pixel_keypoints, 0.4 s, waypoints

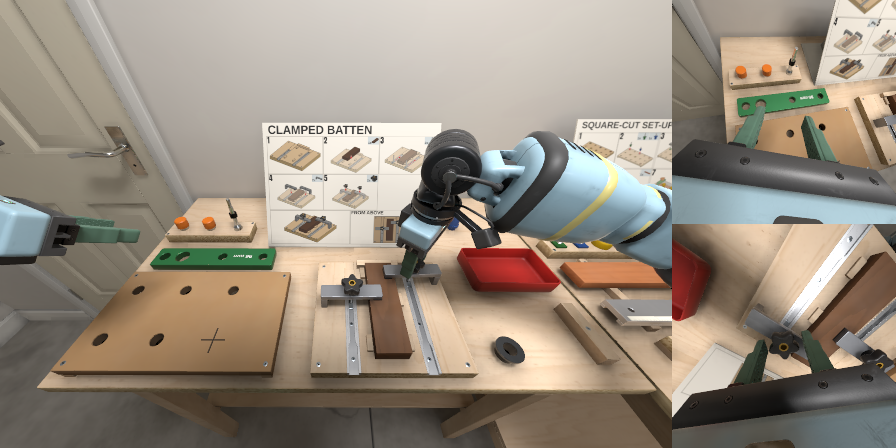R 152 75 437, -1 76 65, -67 48 -57, 49. L -346 10 352, 26 11 96, 93 24 -28, 52. Base. Head 0 40. Camera 422, 0 -77 -64

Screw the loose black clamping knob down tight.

R594483499582545487571566512 L148494501 B500500500 E500500
